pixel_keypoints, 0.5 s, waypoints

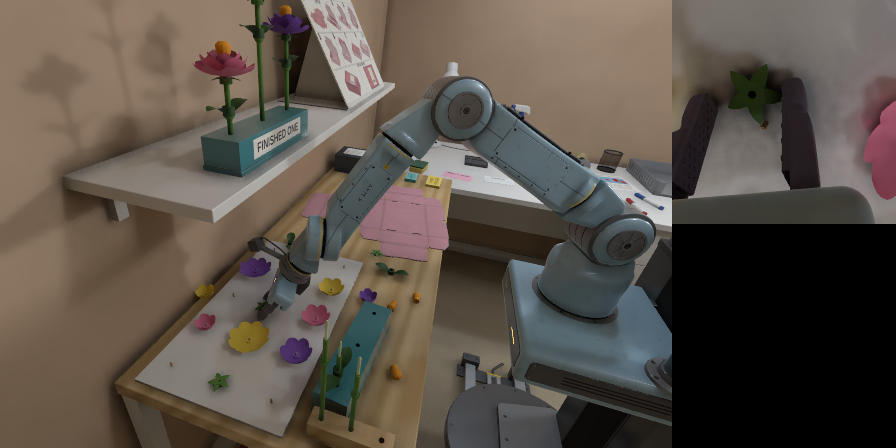R -144 156 759, -61 67 42, 5 -49 87, 44. Base. Camera 535, 6 -87 -50

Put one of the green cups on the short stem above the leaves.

R464555500430620507434596493
